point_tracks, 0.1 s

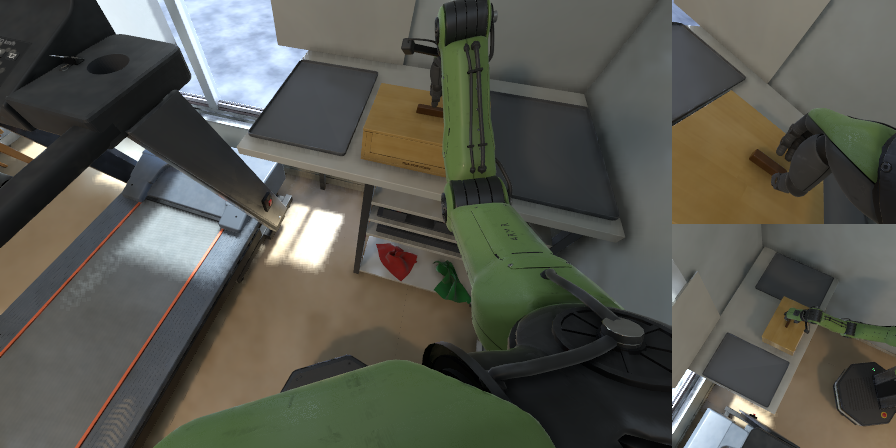R 236 -301 654, 11 52 85, 29 -83 48, 25, tips 14 27 124, 23 67 125, 6 67 125, -10 42 57. Base. Camera 550, 0 -54 -84
0: (446.8, 40.4, 0.552)
1: (433.7, 101.2, 0.643)
2: (436.0, 89.6, 0.664)
3: (0.014, 0.027, 0.124)
4: (0.023, 0.067, 0.125)
5: (0.006, 0.067, 0.125)
6: (-0.010, 0.042, 0.057)
base: (0.000, 0.000, 0.000)

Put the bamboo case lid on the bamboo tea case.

0: (454.8, 29.1, 0.495)
1: (439.5, 103.4, 0.579)
2: (444.0, 76.7, 0.617)
3: (0.015, 0.003, 0.124)
4: (0.024, 0.092, 0.125)
5: (0.006, 0.091, 0.125)
6: (-0.010, 0.040, 0.064)
base: (0.000, 0.000, -0.001)
